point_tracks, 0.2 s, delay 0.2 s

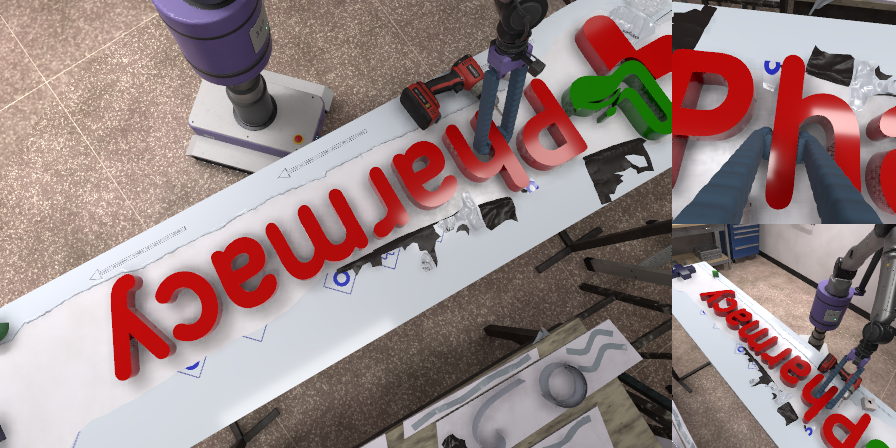R 426 -230 1224, 17 49 86, -88 46 -9, 37. Camera 2131, 0 -18 -98
0: (497.9, 107.2, 1.121)
1: (500.7, 133.7, 1.226)
2: (482.8, 143.1, 1.221)

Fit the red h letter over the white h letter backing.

0: (496.5, 108.4, 1.130)
1: (493.7, 137.8, 1.233)
2: (487.4, 141.0, 1.232)
